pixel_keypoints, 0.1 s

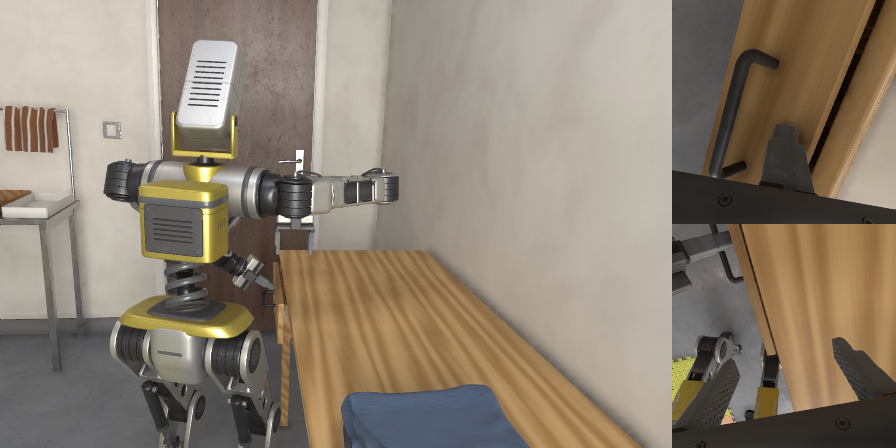R -132 83 1586, -5 97 24, 99 1 16, 90. L -226 215 1750, 74 53 40, 59 -81 -1, 0. Base. Camera 1363, 5 -97 -24

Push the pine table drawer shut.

R459482500440538500475538500 L409565501439587501436594501 B500500500
